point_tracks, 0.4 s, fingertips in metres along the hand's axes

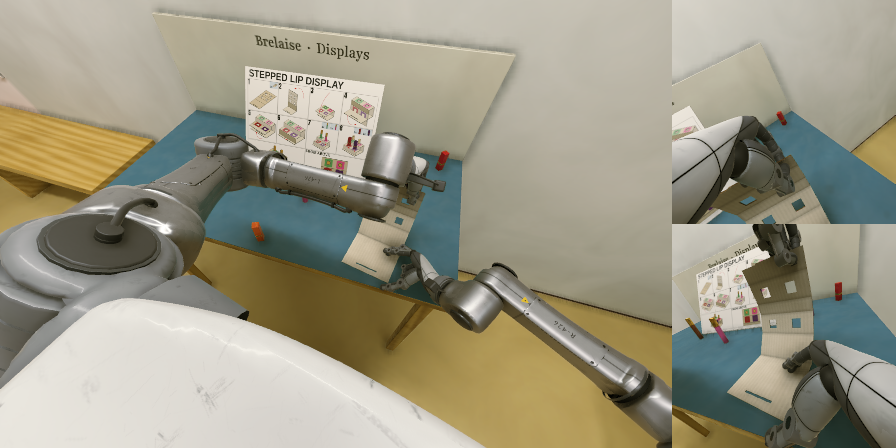R 136 126 685, -73 26 63, 26 -74 62, 90, tips 11 6 134, 26 112 135, 14 111 134, -11 35 73. L 194 -65 629, 20 59 78, -46 76 -46, 0, tips 20 -51 120, 19 -64 122, 7 -47 71, -11 -45 63. Base. Camera 648, 0 -59 -81
0: (428.4, 262.5, 0.610)
1: (382.5, 288.1, 0.652)
2: (388.3, 253.3, 0.719)
3 thumb: (0.011, 0.006, 0.134)
4 index: (0.026, 0.112, 0.135)
5 middle: (0.014, 0.111, 0.134)
6 ring: (-0.011, 0.035, 0.073)
10: (415.6, 158.5, 0.535)
11: (412.2, 199.7, 0.624)
12: (414.8, 194.0, 0.633)
13 thumb: (0.020, -0.051, 0.120)
14 index: (0.019, -0.064, 0.122)
15 middle: (0.007, -0.047, 0.071)
16 ring: (-0.011, -0.045, 0.063)
base: (0.000, 0.000, 0.000)

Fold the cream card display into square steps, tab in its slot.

0: (426.9, 263.1, 0.619)
1: (381.9, 289.5, 0.656)
2: (387.4, 255.5, 0.728)
4 index: (0.025, 0.112, 0.135)
5 middle: (0.007, 0.113, 0.135)
6 ring: (-0.010, 0.035, 0.073)
10: (415.8, 162.5, 0.608)
11: (415.1, 194.2, 0.706)
12: (417.7, 188.5, 0.712)
13 thumb: (0.021, -0.064, 0.114)
14 index: (0.021, -0.050, 0.116)
15 middle: (0.007, -0.048, 0.068)
16 ring: (-0.011, -0.047, 0.060)
